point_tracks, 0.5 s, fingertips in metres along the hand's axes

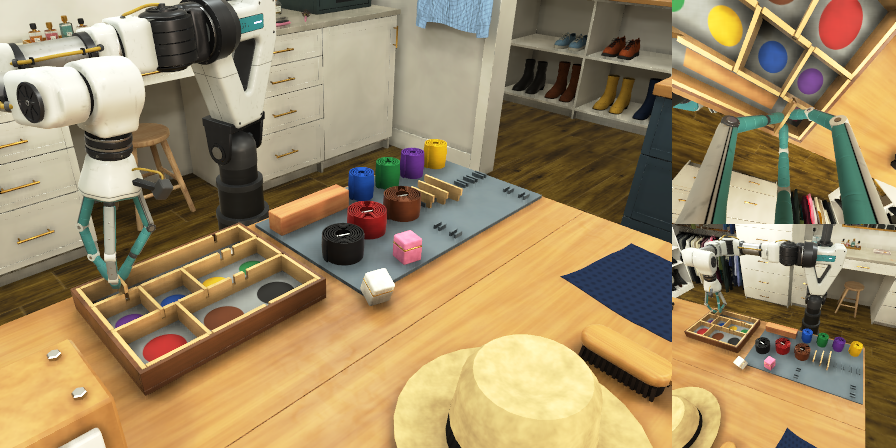R -334 79 856, -14 86 48, -73 24 -64, 9, tips 0 -6 199, 12 7 200, -12 6 200. Base. Camera 543, -1 -87 -49
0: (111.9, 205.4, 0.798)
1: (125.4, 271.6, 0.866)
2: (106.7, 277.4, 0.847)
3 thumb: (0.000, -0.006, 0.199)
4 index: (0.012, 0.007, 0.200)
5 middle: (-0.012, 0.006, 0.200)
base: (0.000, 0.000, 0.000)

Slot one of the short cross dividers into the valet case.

0: (109.2, 207.0, 0.811)
1: (122.7, 276.6, 0.868)
2: (109.9, 280.5, 0.855)
3 thumb: (0.000, 0.008, 0.193)
4 index: (0.005, -0.005, 0.196)
5 middle: (-0.005, -0.006, 0.196)
